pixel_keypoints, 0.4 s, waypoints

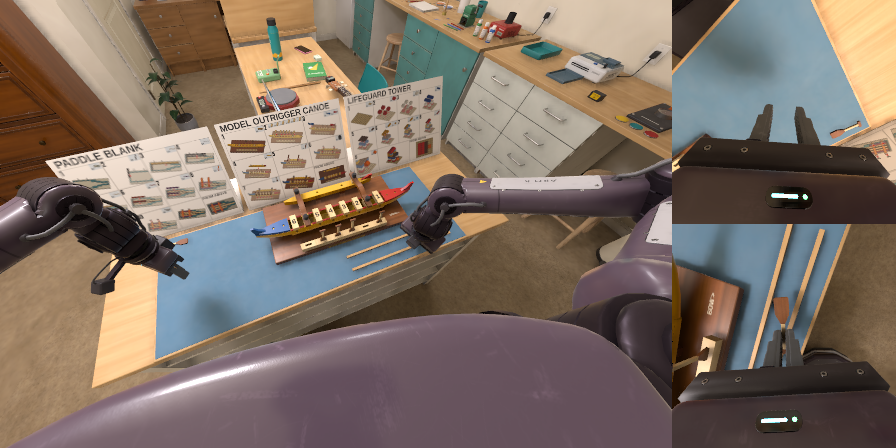R 250 51 706, 15 27 95, 70 65 -30, 5. L -413 124 582, 0 54 84, -94 -28 18, 30. Base. Camera 683, 0 -54 -84

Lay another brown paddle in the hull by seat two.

R581508462566507472567514481 L308540497334565498349574498 B500499500
